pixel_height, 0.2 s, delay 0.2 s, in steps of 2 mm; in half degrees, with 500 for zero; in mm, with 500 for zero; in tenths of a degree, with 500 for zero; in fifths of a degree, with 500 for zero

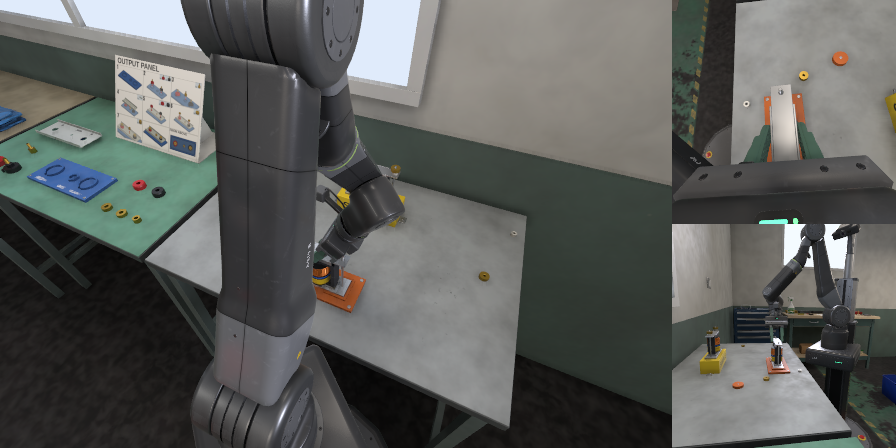R -37 577 462, -49 84 23, 42 0 91, 37. Base. Head -27 47. Camera 1508, 0 73 69, 100 0 0

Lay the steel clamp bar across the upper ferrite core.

R319252459500500500490 B500500500 E501500
